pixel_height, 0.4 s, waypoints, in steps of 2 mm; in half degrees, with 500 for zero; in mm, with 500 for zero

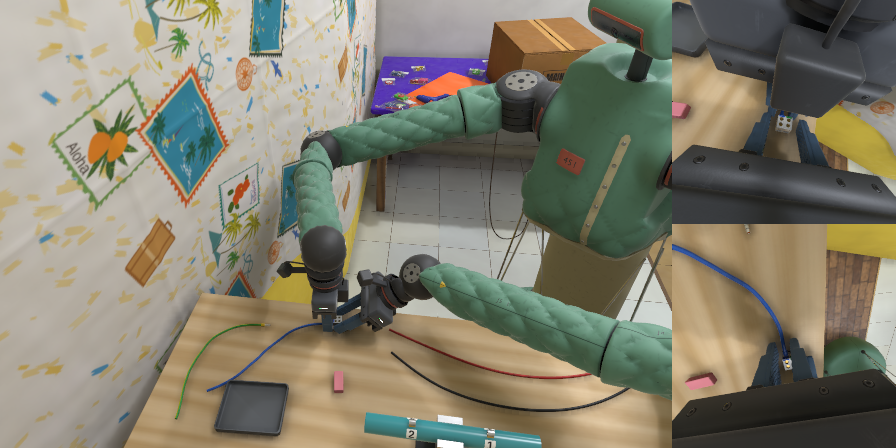R -50 822 667, -1 100 -1, 6 1 100, 18. L -23 819 670, -77 63 4, 6 0 100, 36. Camera 1636, -3 64 77, 100 4 0

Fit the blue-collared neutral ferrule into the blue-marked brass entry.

R324313420 L348312419500500500501
